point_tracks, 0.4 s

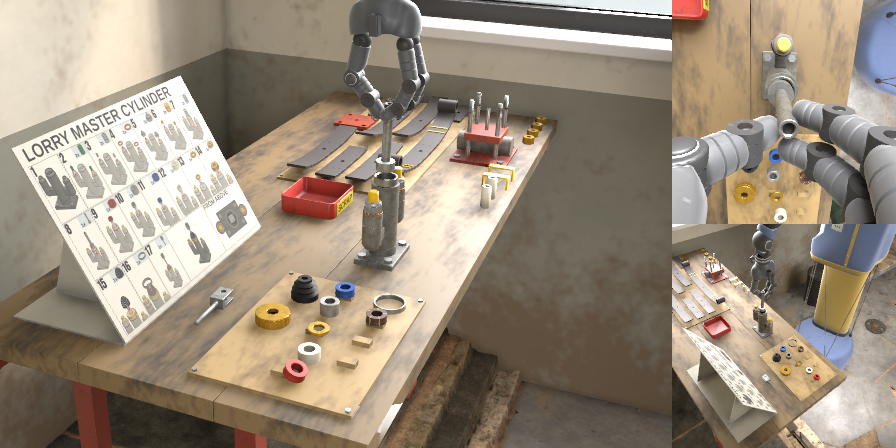R 78 -181 1305, 4 90 43, 92 14 -37, 2, tips 0 -13 176, 15 15 178, -15 6 176. Base. Camera 629, 2 -91 -41
0: (383.9, 29.6, 1.253)
1: (378.5, 106.1, 1.309)
2: (391.5, 107.3, 1.301)
3: (0.000, -0.013, 0.176)
4: (0.015, 0.015, 0.178)
5: (-0.015, 0.006, 0.176)
base: (0.000, 0.000, 0.000)

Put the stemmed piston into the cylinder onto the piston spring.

0: (385.2, 34.1, 1.252)
1: (380.2, 110.5, 1.307)
2: (392.3, 111.7, 1.300)
3: (0.000, -0.008, 0.174)
4: (0.015, 0.006, 0.175)
